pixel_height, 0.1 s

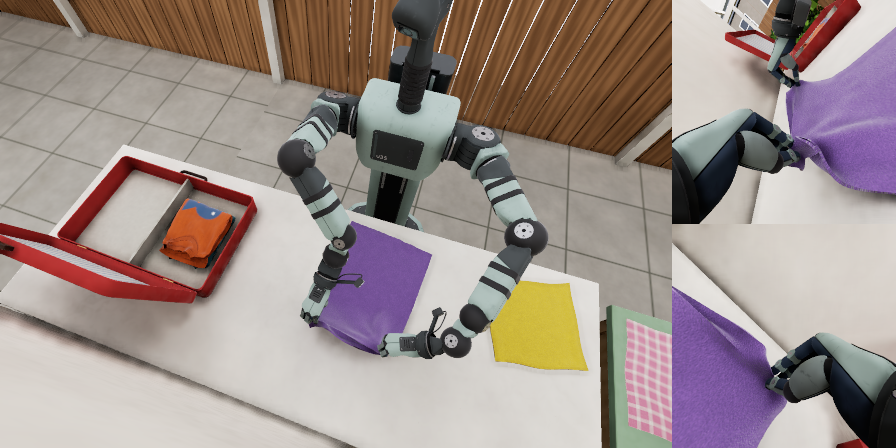R -63 989 240, -15 94 -30, -46 -34 -82, 2, tips 12 24 104, 18 39 104, 3 38 106, -11 39 102. L 130 988 172, -31 95 1, 95 31 -2, 0, tips 12 -29 105, 18 -41 105, 3 -42 107, -10 -38 102. Base. Camera 1082, 0 87 48, 100 0 0

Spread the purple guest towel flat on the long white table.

R313320091500500500498t504528489i498485492m502492495r500500500 L384345093500500500501t504471486i497517491m502511493r499501500
